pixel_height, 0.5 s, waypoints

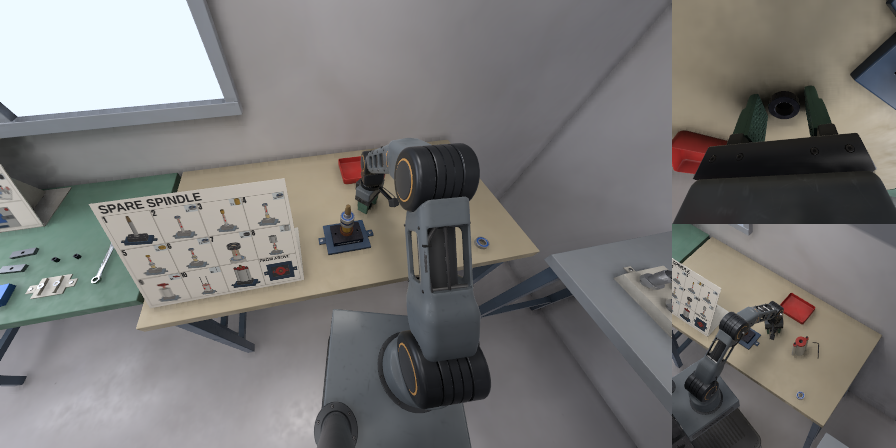R 114 619 535, 0 100 0, -61 0 -79, 48. Base. Head 5 54. Camera 633, 0 81 58, 100 0 0

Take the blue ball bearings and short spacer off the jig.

R367196057500506502500 B500500500
